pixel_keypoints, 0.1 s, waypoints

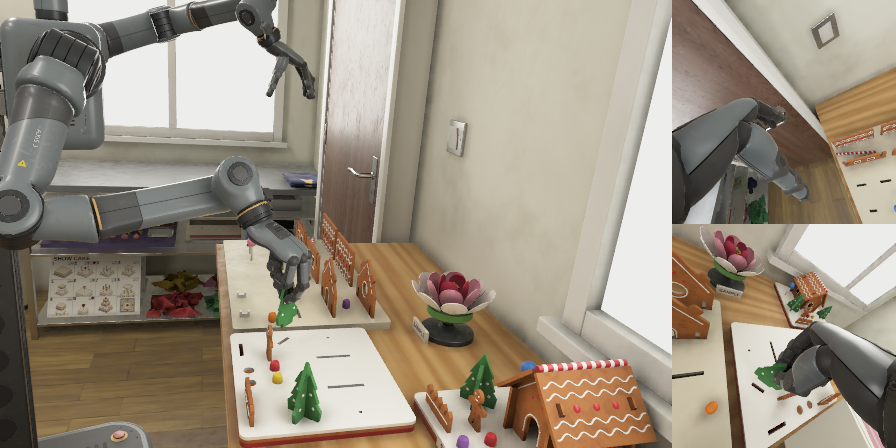R -85 124 950, -5 96 28, 88 17 -43, 1, tips 17 36 123, 24 55 124, 6 53 124, -14 42 56. L -122 -351 1420, -8 95 29, -88 7 -46, 96, tips 17 13 122, 29 -106 123, 6 -107 125, -18 -107 121. Base. Camera 513, 8 -95 -29

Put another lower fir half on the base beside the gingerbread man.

R453519505447612502455615505t502509497i500495498m500496498r500500500 L456233500 B500500500
